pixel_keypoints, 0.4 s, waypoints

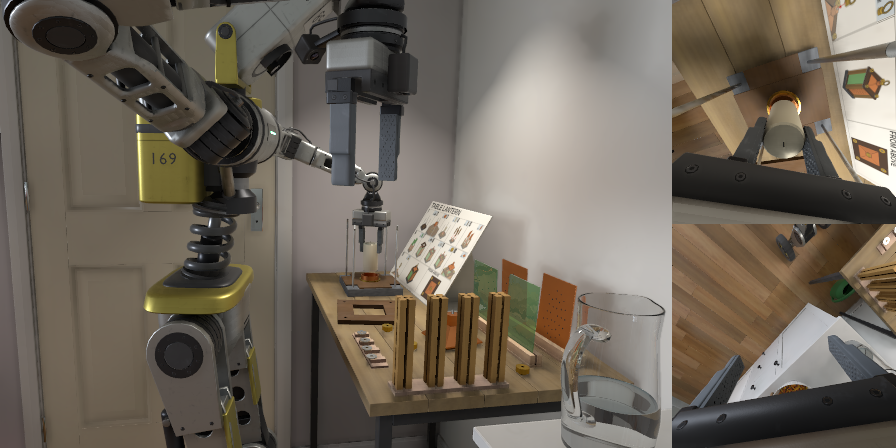R 33 -55 494, -2 99 14, 44 -12 89, 110. L 109 77 1491, -1 99 15, 93 7 -37, 45. Base. Camera 1199, 2 -99 -14

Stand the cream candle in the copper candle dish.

R534241500 L534486502541544503525542501 B500500500
